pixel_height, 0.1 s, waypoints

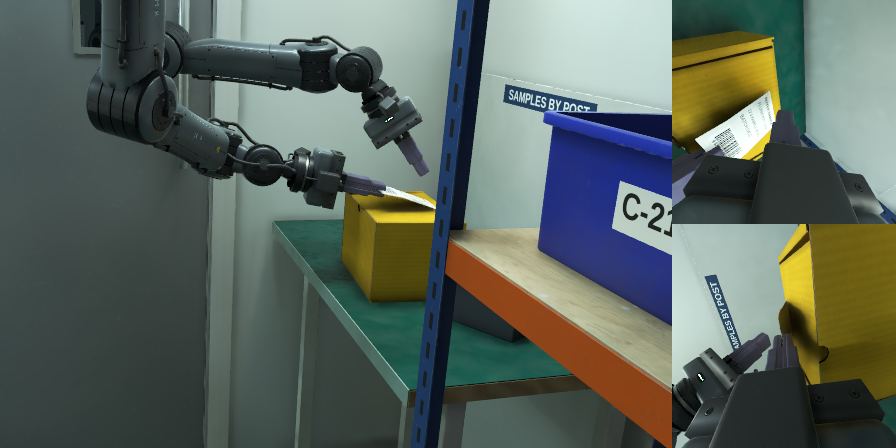R 92 296 1289, 97 17 15, -17 99 -4, 0. L 172 262 1335, 60 80 -6, 79 -60 -7, 0. Base. Camera 467, 2 27 96, 100 -7 0

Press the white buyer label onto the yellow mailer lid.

R376192163500499502501 L425172197500500500500 B500500500
